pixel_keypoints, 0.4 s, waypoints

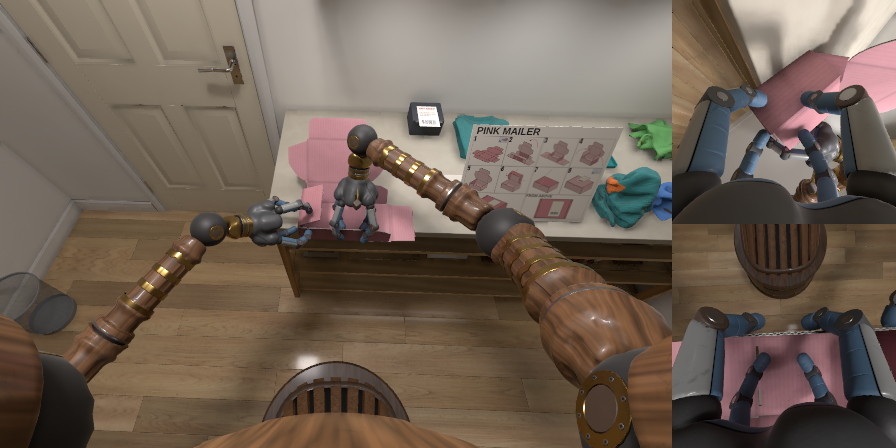R 51 22 958, -7 87 49, -66 -41 63, 73, tips 0 -49 179, 47 0 178, 0 43 178, -43 -2 177. L -111 -10 933, 67 -8 74, -49 -80 35, 72, tips 0 45 179, 46 0 179, 0 -47 179, -46 1 179. Base. Head 0 58. Camera 1678, 0 -53 -85

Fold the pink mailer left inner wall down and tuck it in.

R519459503527522499504501505t500501500i500500500m499503501r495502502 L431498500457478500470511505t500500500i500500500m500501500r502500499 B500500500
